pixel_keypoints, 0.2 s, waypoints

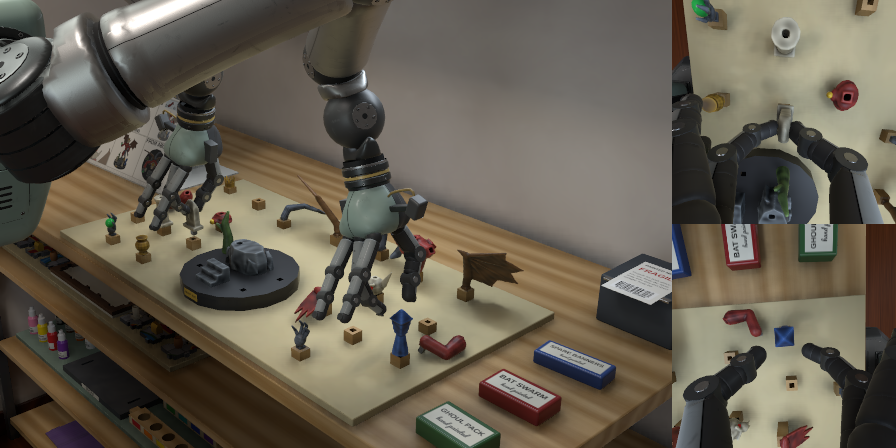R 73 93 1160, 22 97 14, -74 26 -62, 35, tips 0 -27 144, 23 101 130, 0 26 146, -23 103 129. L -237 -32 1492, -12 86 50, 75 -25 62, 6, tips 0 12 144, 23 -83 143, 0 -12 146, -23 -83 143. Base. Camera 638, 0 -92 -39

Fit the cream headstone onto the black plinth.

R536471500572596501540617499t500500500i500502498m500500500r500499500 L359354485360452484350456486t500471482i500500499m500545466r500500499 B500500500
